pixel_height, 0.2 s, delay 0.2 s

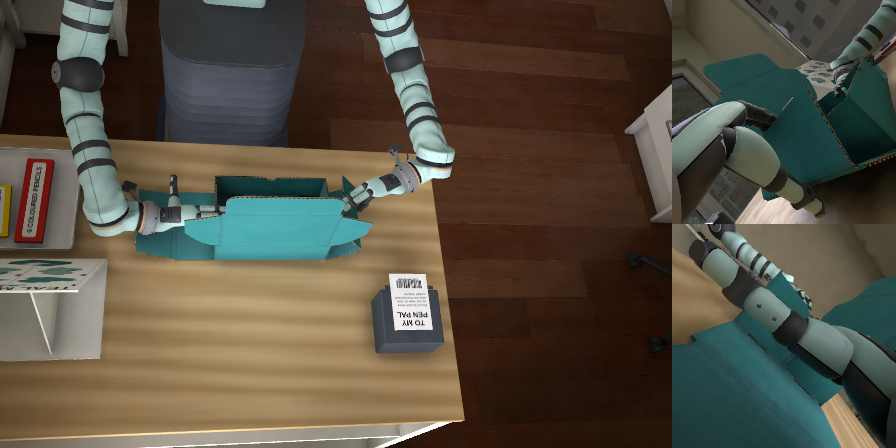R -31 1224 543, 56 83 4, 82 -56 6, 81, tips 104 9 31, 18 124 77, 8 126 89. L 257 1149 575, -55 74 -38, 61 67 42, 81, tips 13 11 103, 18 -89 104, 3 -89 105. Base. Camera 1221, 18 89 42, 98 -19 0

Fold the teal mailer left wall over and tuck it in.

R205226000500500501500t500500500i505489512m489506493 L349208072500500500500t500499500i500503501m500501499 B500500500
